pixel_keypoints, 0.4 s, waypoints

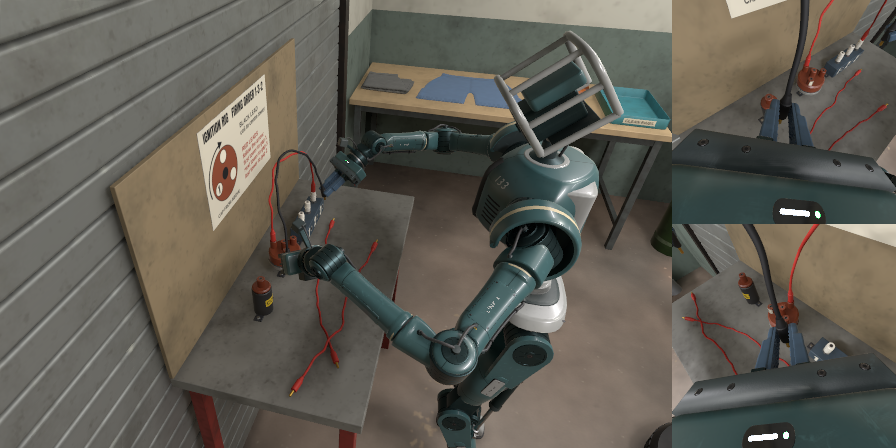R -32 -103 1442, -71 70 -4, -60 -57 56, 14. L -114 84 1156, -47 2 88, 87 -16 46, 14. Base. Camera 1012, 2 -80 -60

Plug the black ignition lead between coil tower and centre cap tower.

R492449498462482486459477482 L450574551432550536426554542 B500500500
